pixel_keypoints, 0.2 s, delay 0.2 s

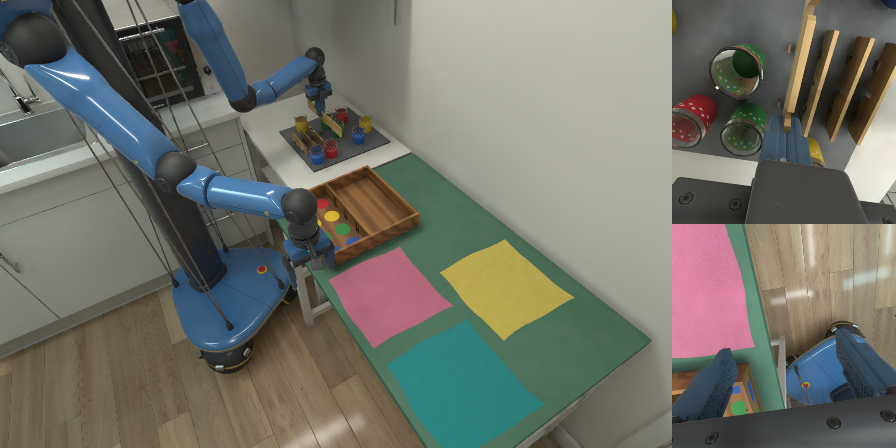R -60 119 952, 7 70 71, -86 40 -32, 94. L -62 -456 1572, 7 70 72, -87 39 -29, 4. Base. Camera 920, -7 -70 -71

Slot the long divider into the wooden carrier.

R469522500 L481295464482339467485338465 B500500500
